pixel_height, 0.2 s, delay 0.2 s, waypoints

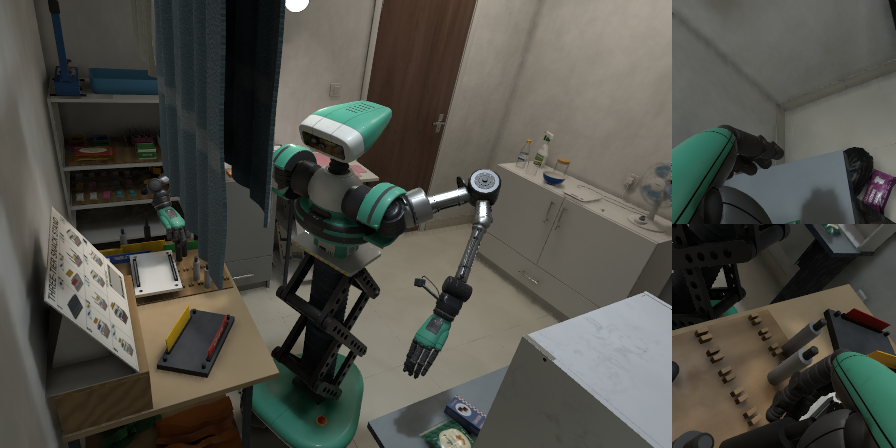R -483 900 1393, -1 100 0, 82 1 -58, 20, tips 15 27 124, 24 61 126, 7 64 126, -10 40 66, -21 39 59. L 346 863 880, 3 100 4, 64 -5 77, 96, tips 15 12 123, 21 -106 124, 4 -106 125, -13 -107 122, -28 -104 102. Base. Camera 1014, 6 47 88, 99 -13 0

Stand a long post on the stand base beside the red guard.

R177236134500500500483t501507499i500498499m500497499r500500497l500500498 L418356151 B500500500
